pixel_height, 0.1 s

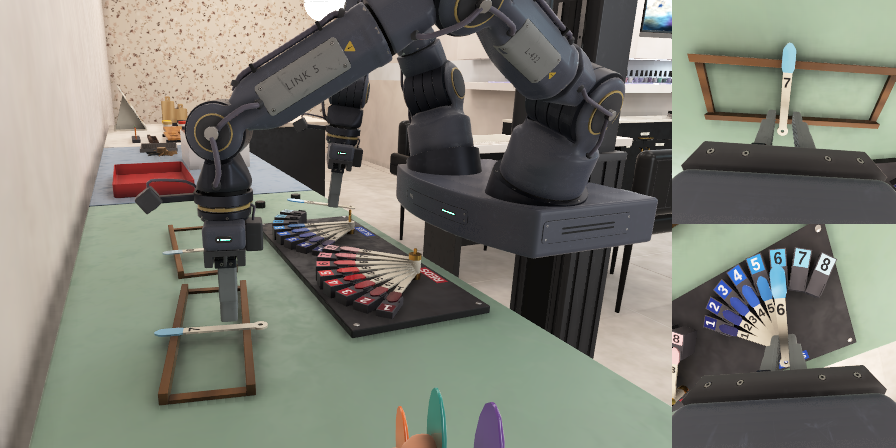R -3 246 1048, -13 99 -1, -4 0 100, 12. L -134 283 609, 0 100 0, -17 0 98, 24. Base. Camera 330, 0 27 96, 100 -1 0

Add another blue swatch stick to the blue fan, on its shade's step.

R332200083500500500488 L228304047500500500500 B500500500
